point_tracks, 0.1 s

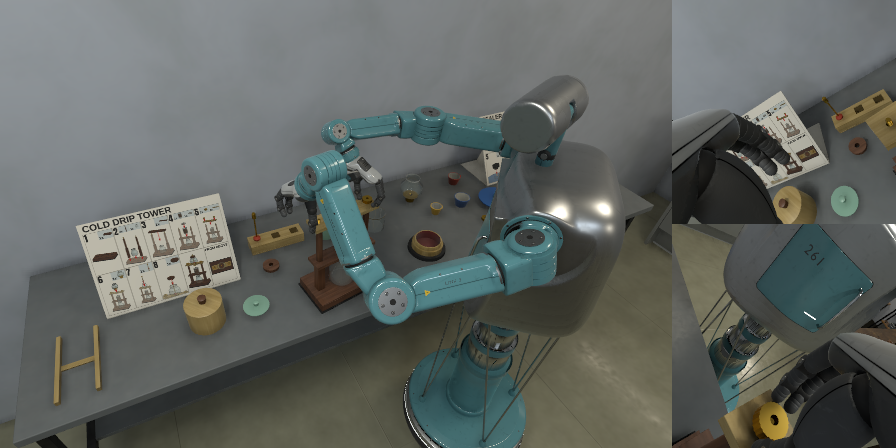R 94 -76 1274, -1 77 64, 85 34 -40, 36, tips 15 21 124, 21 73 126, 4 72 125. L -87 -12 1016, -1 76 66, 70 48 -54, 74, tips 15 -2 124, 21 -91 126, 4 -91 125. Base. Camera 1104, 2 -76 -65
0: (368.9, 163.0, 1.198)
1: (358.3, 194.7, 1.286)
2: (375.0, 200.7, 1.263)
3: (0.015, 0.021, 0.124)
4: (0.021, 0.073, 0.126)
5: (0.004, 0.072, 0.125)
10: (296.0, 176.0, 0.938)
11: (311.6, 227.3, 0.991)
12: (285.9, 208.7, 1.042)
13: (0.015, -0.002, 0.124)
14: (0.021, -0.091, 0.126)
15: (0.004, -0.091, 0.125)
base: (0.000, 0.000, 0.000)

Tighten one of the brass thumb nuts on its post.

0: (369.0, 163.1, 1.197)
1: (358.0, 194.3, 1.286)
2: (374.9, 200.2, 1.265)
5: (0.005, 0.072, 0.125)
10: (296.2, 175.8, 0.937)
11: (311.9, 227.2, 0.991)
12: (286.0, 208.4, 1.042)
